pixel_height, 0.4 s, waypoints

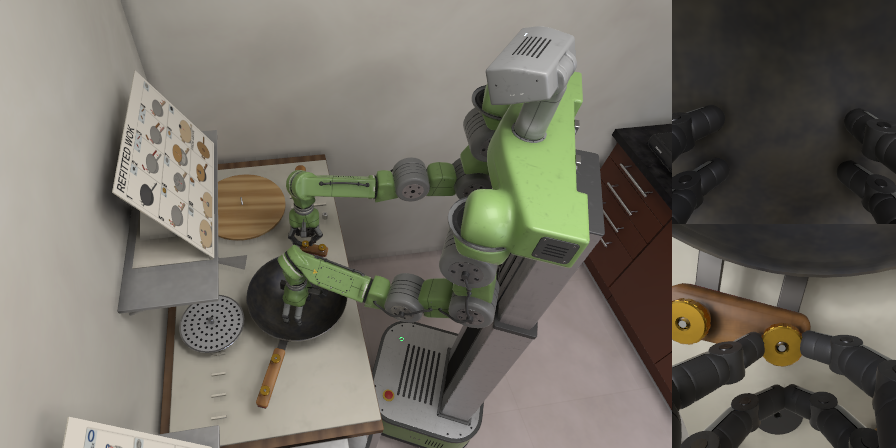R -71 1228 927, 0 100 0, -100 0 -5, 17, tips 19 -17 145, 18 16 146, -18 5 145, -18 -5 145. L -85 1297 709, -1 100 0, -26 0 -96, 70, tips 18 43 147, 18 -43 147, -18 -43 147, -18 43 147. Base. Camera 1327, 2 78 63, 100 -2 0

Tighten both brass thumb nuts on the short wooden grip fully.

R305238099501529500486t500523488i500464480m500467477r500533478 L298310018500498499498t500499500i500501501m500500500r500497501 B500499500
